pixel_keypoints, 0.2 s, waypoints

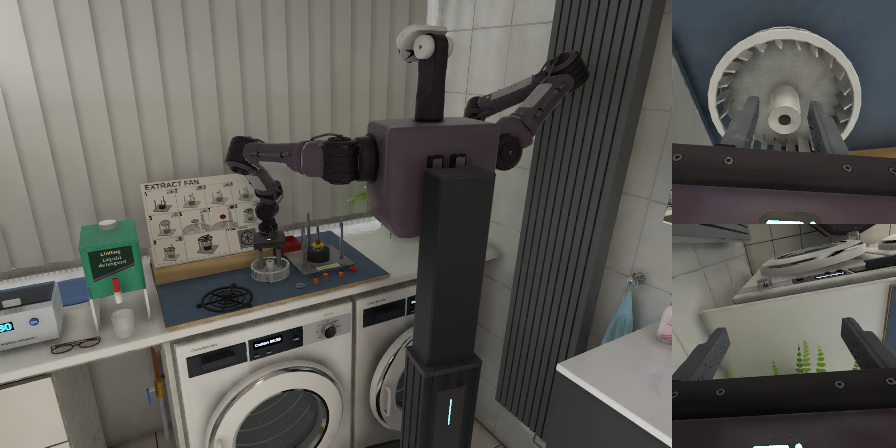R 472 -123 1566, 0 94 34, -93 13 -35, 110. L -239 146 1605, 0 94 35, -97 9 -24, 47. Base. Camera 739, 0 -94 -34

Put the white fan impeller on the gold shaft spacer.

R635397500646444500616450500 L432513500430559503437558497 B500500500
